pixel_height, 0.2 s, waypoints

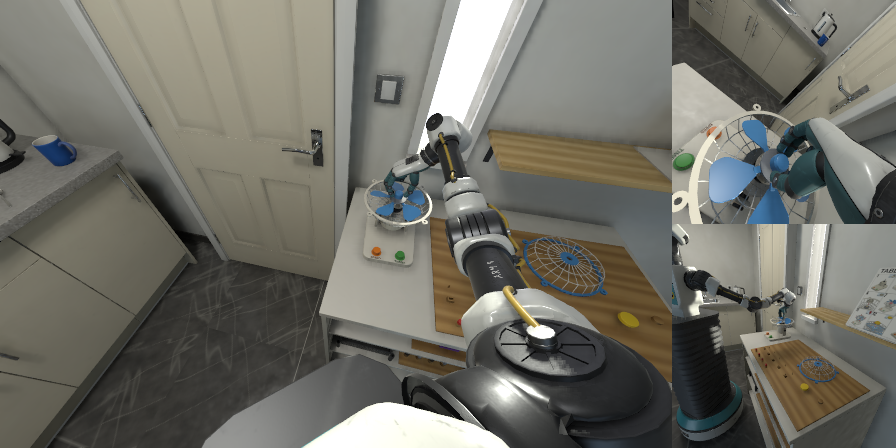R 210 518 601, -1 100 0, -98 0 17, 28, tips 16 25 124, 24 69 125, 6 69 125, -10 40 66, -22 39 60. Base. Head -26 47. Camera 705, 0 75 67, 100 0 0

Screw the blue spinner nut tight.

R399192187500499499492t499504500i500497500m500496500l500500500 B499500500
